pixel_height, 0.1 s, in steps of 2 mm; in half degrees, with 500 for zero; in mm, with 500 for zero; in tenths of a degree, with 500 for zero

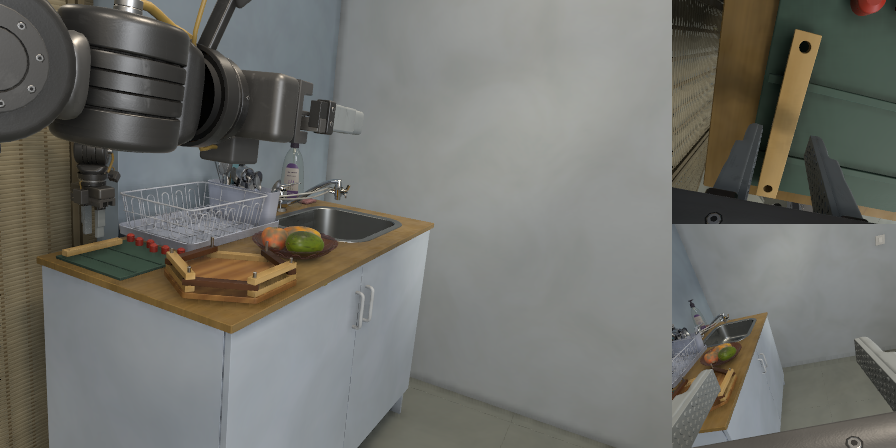R -37 23 511, 42 9 90, 91 0 -42, 110. L -589 399 1333, 0 100 0, 88 0 -48, 36. Base. Camera 1311, 2 24 97, 100 -9 0

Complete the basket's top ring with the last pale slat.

L092235449 B500500500
